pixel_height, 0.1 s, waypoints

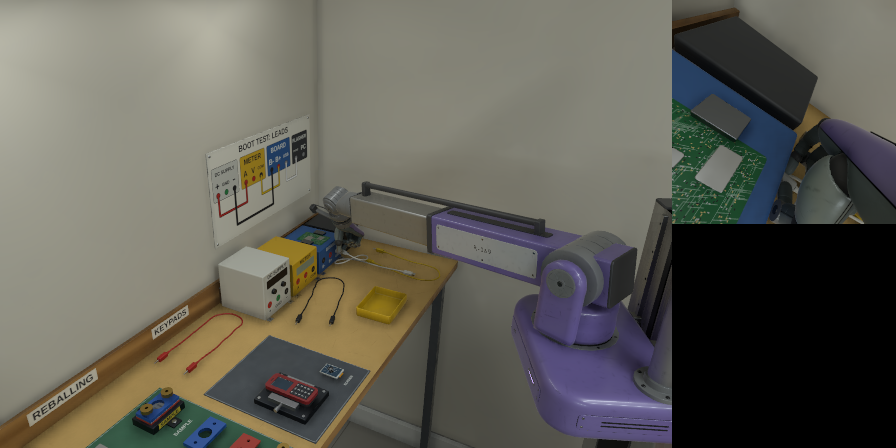R 22 816 1567, -15 98 -10, 53 17 83, 0, tips 15 37 105, 19 59 104, 7 32 70, -8 28 64, -17 31 56. Base. Camera 845, 0 41 91, 100 0 0

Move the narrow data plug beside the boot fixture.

R341253028500500499500t501494500i500504500m500500502r500501502l500500502 B500500500
